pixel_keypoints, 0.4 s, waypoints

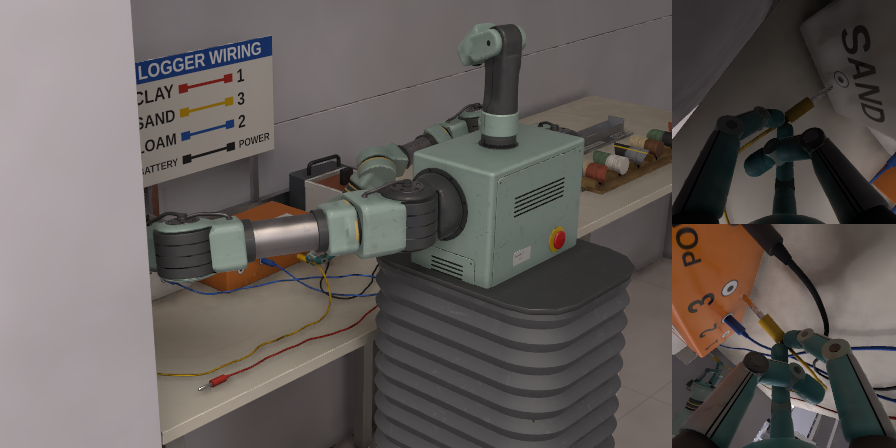R -52 73 2314, -58 81 10, 70 56 -44, 13, tips 0 28 100, 10 2 145, -6 -2 142. L -466 190 2014, -18 76 63, -46 -63 62, 15, tips 0 -28 103, 8 -3 143, -9 -3 143. Base. Camera 1821, 0 -93 -37

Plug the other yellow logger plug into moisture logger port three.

R506482503471544500478553503t500500500i493500497m507499496 L253581500249645498253656502t500500500i491501496m509501496 B500500500
